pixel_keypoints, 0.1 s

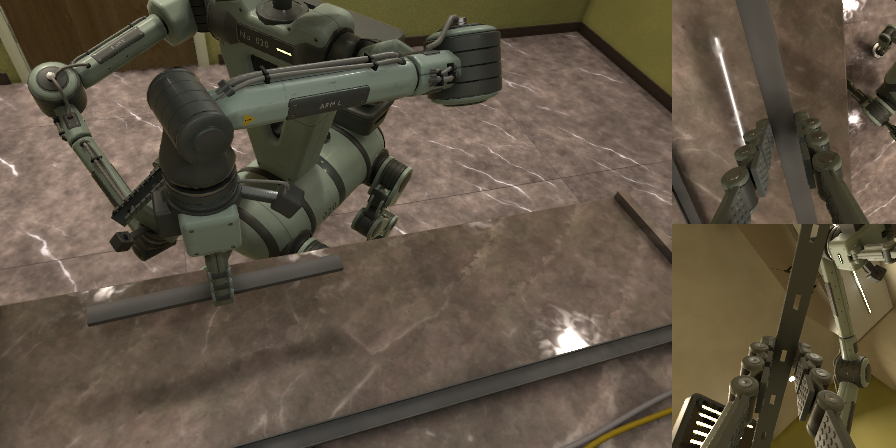R -227 -80 696, 42 -46 -78, 81 57 9, 19. L -136 67 577, -9 62 78, -30 -76 57, 22. Camera 578, 5 -66 -75

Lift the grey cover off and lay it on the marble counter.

R328475500335408501347420499 L373532547385605531389640537
